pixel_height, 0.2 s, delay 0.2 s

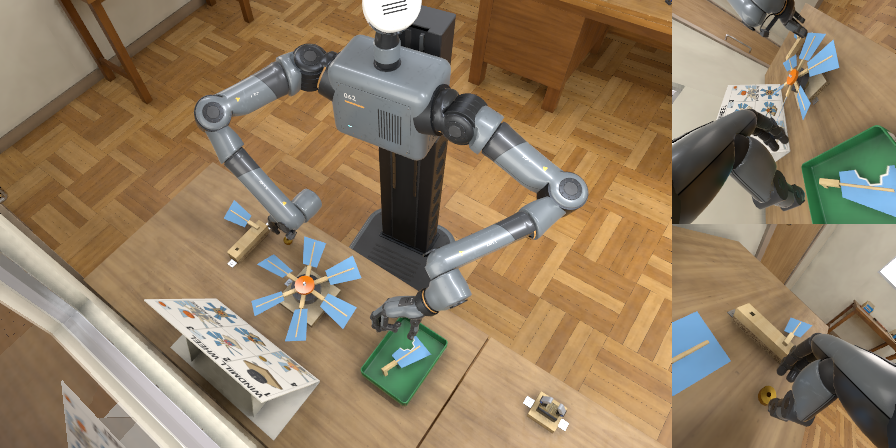R -297 1331 854, 0 100 0, -86 1 52, 34, tips 17 21 124, 26 72 125, 6 72 125, -13 40 67. L 26 1226 477, -18 91 -36, 93 4 -37, 63, tips 16 -7 123, 27 -86 125, 6 -86 125, -13 -40 67. Base. Camera 1397, -8 83 55, 99 10 0

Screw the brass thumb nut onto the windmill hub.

R284232062500500500499t500500500i500499500m500500500r500500499 L395329170500500499501t500500500i500500500m500500500r500500500 B500500500
